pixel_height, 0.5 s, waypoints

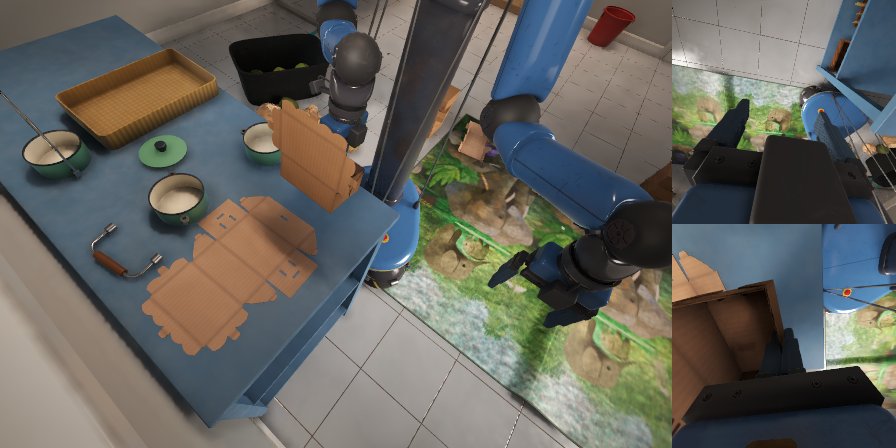R 48 491 461, -6 99 -8, 64 10 76, 5. L 373 477 167, 0 100 0, -77 0 64, 94. Base. Camera 593, 9 85 53, 99 -10 0

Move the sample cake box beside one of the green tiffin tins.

R281131103497569494495 L522297117500500500500 B500500500
